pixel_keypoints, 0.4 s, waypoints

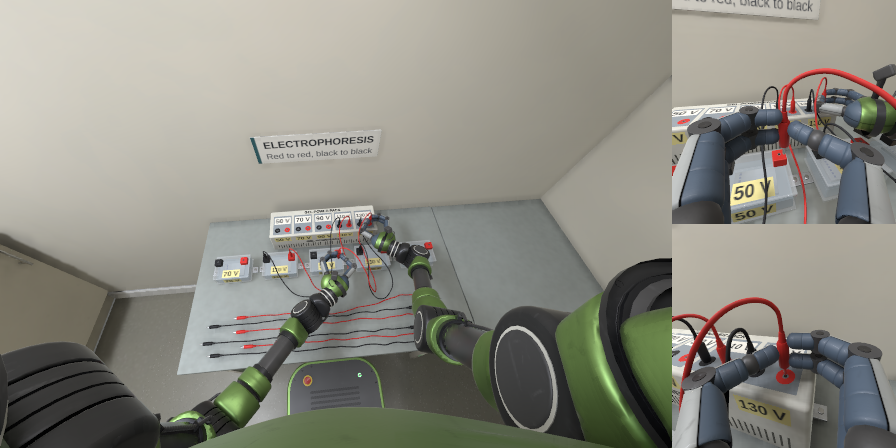R 132 -26 988, -40 -77 51, 92 -34 20, 7, tips 0 -13 128, 12 11 130, -12 11 130. L 10 99 867, 12 -83 55, 99 15 0, 6, tips 0 12 129, 12 -10 130, -12 -11 131. Base. Camera 1771, 0 -55 -84

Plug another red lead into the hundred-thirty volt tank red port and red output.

R547526505530490506534489504t500504498i500497499m500497499 L498591500505542500499540500t500497498i500502499m500504498 B500500500
